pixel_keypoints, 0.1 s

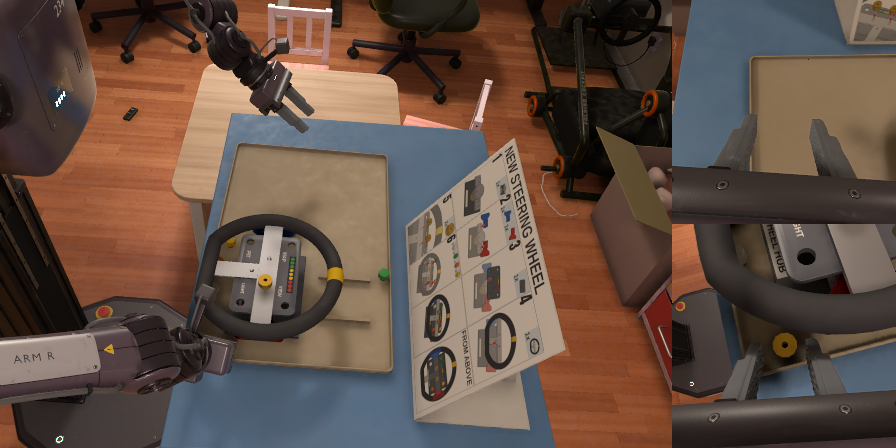R -205 200 969, 6 11 99, 97 22 -8, 39. L -66 -224 1232, 68 57 45, -18 73 -66, 48. Base. Camera 919, 8 -65 -75

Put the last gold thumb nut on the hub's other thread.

R358688514363671513396684513 L426283500465356500471327500 B500500500
